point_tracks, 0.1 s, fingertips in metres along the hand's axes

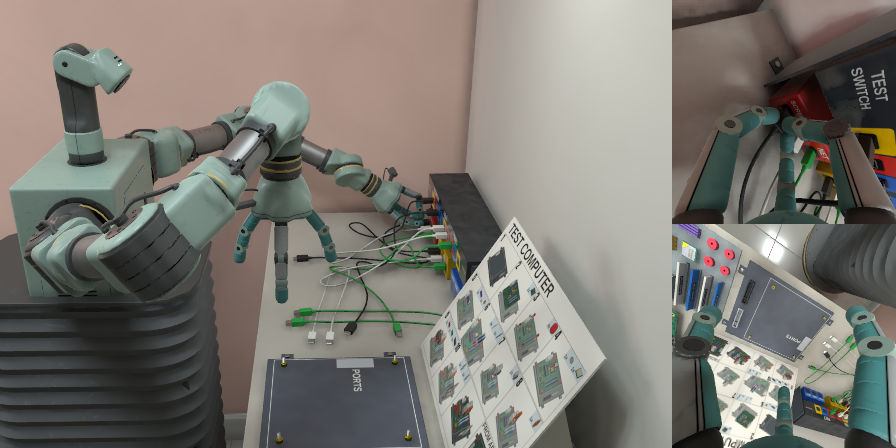R -78 65 1082, 0 91 41, -2 -41 91, 142, tips 0 -82 147, 71 41 147, -71 41 147. L 225 -16 1915, 81 52 27, 58 -75 -32, 12, tips 0 6 141, 17 -5 145, -18 -5 145. Base. Camera 805, 0 -91 -41
0: (280.8, 192.2, 1.033)
1: (280.9, 292.4, 1.008)
2: (285.3, 242.6, 1.156)
3 thumb: (0.000, -0.082, 0.147)
4 index: (0.071, 0.041, 0.147)
5 middle: (-0.071, 0.041, 0.147)
10: (383.2, 193.3, 1.882)
11: (422.3, 212.4, 1.910)
12: (415.0, 221.3, 1.920)
13 thumb: (0.000, 0.006, 0.141)
14 index: (0.017, -0.005, 0.145)
15 middle: (-0.018, -0.005, 0.145)
base: (0.000, 0.000, 0.000)

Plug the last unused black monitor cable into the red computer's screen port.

0: (280.4, 192.1, 1.033)
1: (280.4, 292.3, 1.008)
2: (285.0, 242.5, 1.156)
10: (373.2, 187.2, 1.875)
11: (414.3, 204.7, 1.901)
12: (403.1, 218.1, 1.916)
13 thumb: (0.000, 0.020, 0.145)
14 index: (0.021, -0.012, 0.146)
15 middle: (-0.021, -0.010, 0.146)
base: (0.000, 0.000, 0.001)
